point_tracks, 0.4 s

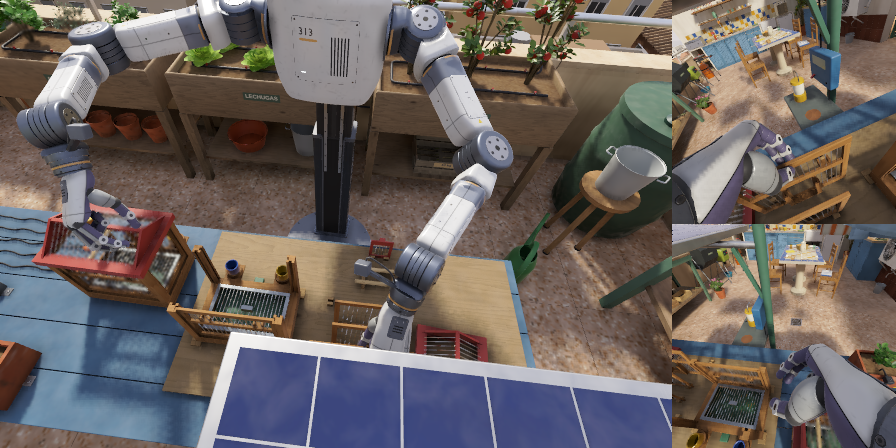R -415 17 658, 53 53 66, -29 84 -45, 29, tips 15 25 125, 24 69 126, 6 69 125, -10 40 66, -21 39 59. L 56 259 686, -36 52 77, 11 -80 59, 1, tips 15 -37 124, 24 -53 125, 6 -53 125, -10 -41 57, -22 -41 52. Base. Camera 923, 3 -59 -81
0: (60.7, 196.3, 0.579)
1: (132.7, 221.5, 0.669)
2: (118.5, 242.5, 0.647)
3: (0.015, 0.025, 0.125)
4: (0.024, 0.069, 0.126)
5: (0.006, 0.069, 0.125)
6: (-0.010, 0.040, 0.066)
7: (-0.021, 0.039, 0.059)
10: (390.4, 332.8, 0.593)
11: (362.2, 342.9, 0.692)
12: (361.6, 353.3, 0.680)
13: (0.015, -0.037, 0.124)
14: (0.024, -0.053, 0.125)
15: (0.006, -0.053, 0.125)
16: (-0.010, -0.041, 0.057)
17: (-0.022, -0.041, 0.052)
base: (0.000, 0.000, 0.000)

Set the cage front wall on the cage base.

0: (60.7, 196.0, 0.579)
1: (132.7, 221.2, 0.669)
2: (118.5, 242.3, 0.647)
4: (0.024, 0.068, 0.125)
10: (385.4, 296.5, 0.533)
11: (355.0, 316.2, 0.629)
12: (354.2, 326.4, 0.616)
13: (0.017, -0.051, 0.119)
14: (0.022, -0.046, 0.122)
15: (0.006, -0.045, 0.121)
16: (-0.010, -0.042, 0.056)
17: (-0.022, -0.042, 0.051)
